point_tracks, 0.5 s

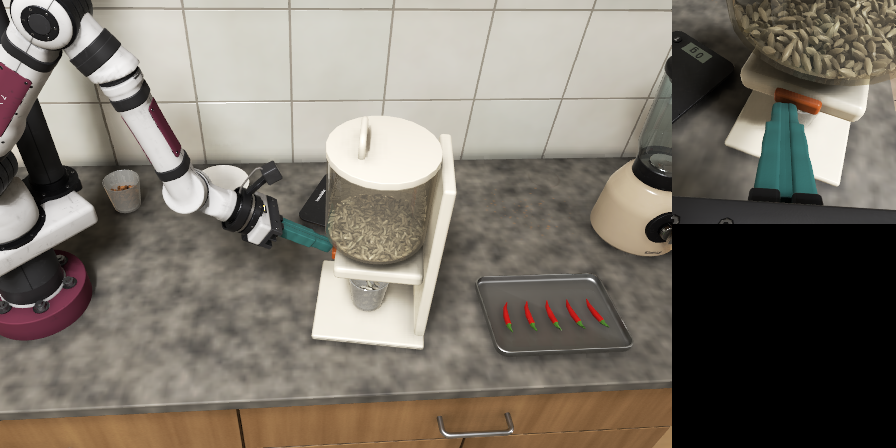R -20 32 949, 79 33 51, 18 67 -72, 0. Camera 808, 3 -73 -68
0: (260.6, 218.3, 0.887)
1: (321.8, 238.3, 0.956)
2: (323.9, 246.7, 0.942)

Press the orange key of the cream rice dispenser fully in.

0: (240.4, 218.6, 0.892)
1: (301.9, 229.7, 0.974)
2: (307.1, 254.9, 0.931)
